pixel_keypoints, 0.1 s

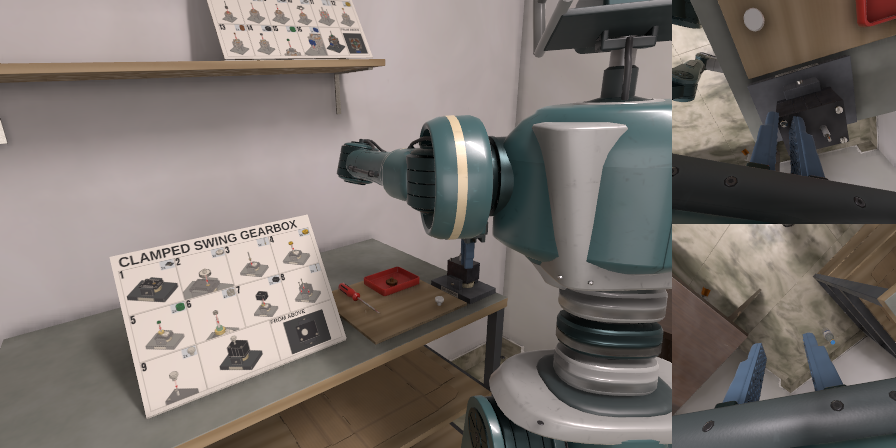R 637 23 964, 6 95 30, -100 4 5, 40. L 342 99 1055, 6 95 31, -3 -31 95, 13. Base. Camera 530, -6 -95 -30

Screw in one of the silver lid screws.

R771439500777512500751514500 L631490500630552495628558505 B500500500
